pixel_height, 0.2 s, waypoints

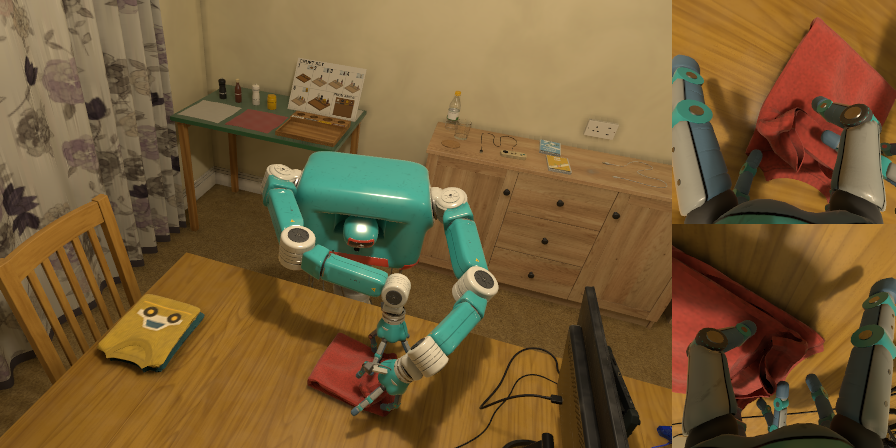R 220 1011 852, 3 98 -17, 79 -13 -60, 81, tips 0 -47 123, 97 0 108, 0 47 123, -94 0 111. L 164 1001 734, -48 86 18, -67 -49 56, 81, tips 0 47 123, 96 0 109, 0 -47 123, -96 0 108. Base. Camera 1056, 4 56 83, 100 -7 0

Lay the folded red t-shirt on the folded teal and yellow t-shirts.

R388355045500500500499t500500500i499500500m500500500r497500497 L371389056500500500501t500500500i500500500m500499500r501500500 B500500500
